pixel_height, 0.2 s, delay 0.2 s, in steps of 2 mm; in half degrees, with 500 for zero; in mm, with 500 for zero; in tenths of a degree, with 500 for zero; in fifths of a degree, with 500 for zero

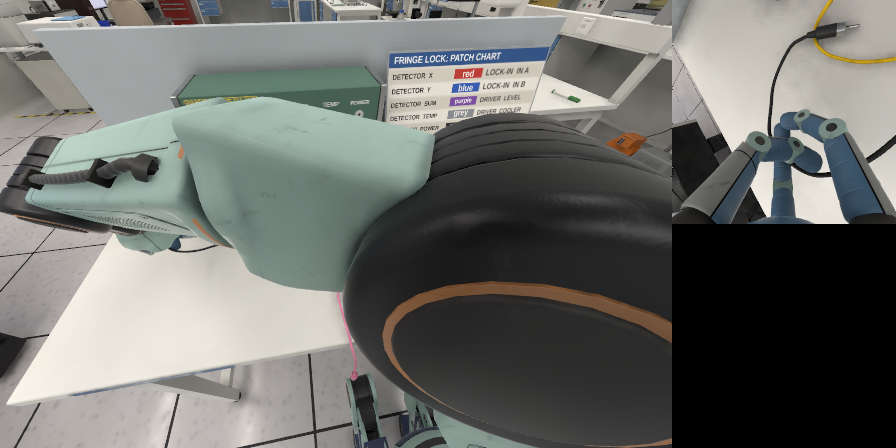R -325 357 284, -27 85 45, 44 52 -73, 11, tips 0 29 108, 6 1 143, -6 1 143. Base. Head -9 49. Camera 1276, 0 75 66, 100 0 0

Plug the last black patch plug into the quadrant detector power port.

R183249453495507497489t500500501i493499497m506499497 B500500500 E499500
